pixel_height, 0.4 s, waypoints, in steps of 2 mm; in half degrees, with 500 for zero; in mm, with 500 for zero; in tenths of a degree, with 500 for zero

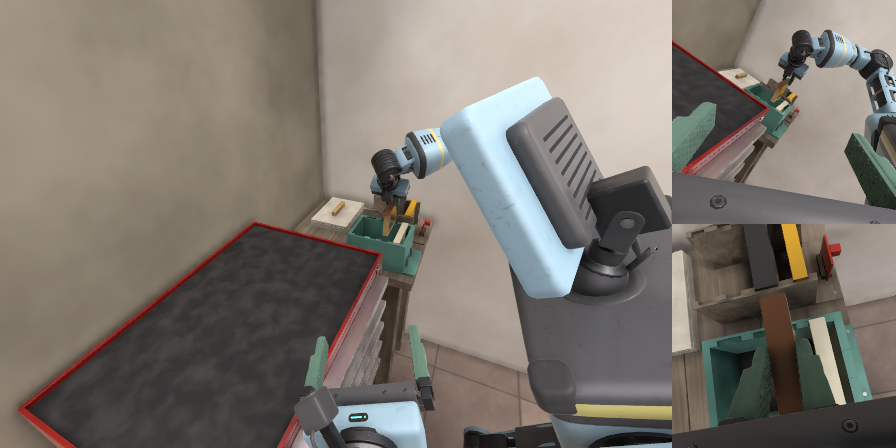R 182 494 915, 23 82 52, 91 0 -41, 21. L 33 340 251, 11 7 99, 96 -28 -8, 110. Base. Camera 1523, -1 53 85, 100 2 0

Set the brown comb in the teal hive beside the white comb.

R390219479501500500479 L366342592 B500500500
